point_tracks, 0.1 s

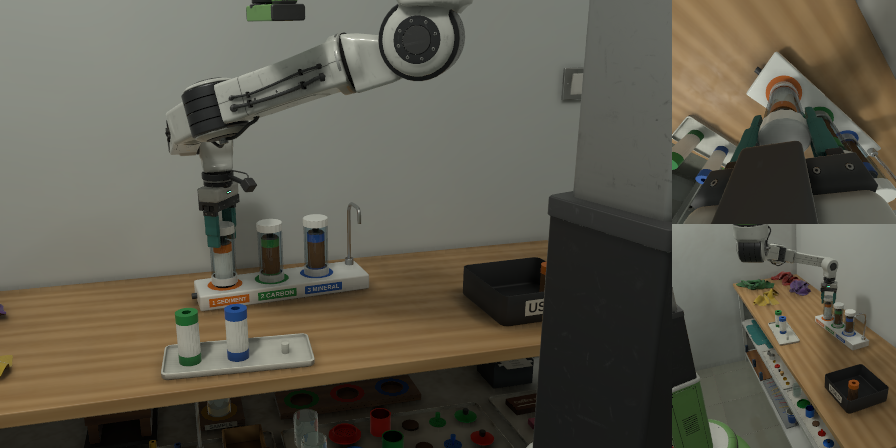R -257 31 1534, 2 96 28, 37 -27 89, 58. Base. Camera 613, -2 -96 -28
0: (217.4, 184.7, 1.500)
1: (211.8, 241.7, 1.499)
2: (229.7, 231.8, 1.569)
base: (0.000, 0.000, 0.000)

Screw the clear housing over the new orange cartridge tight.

0: (217.4, 184.4, 1.500)
1: (207.7, 239.6, 1.512)
2: (233.7, 233.2, 1.556)
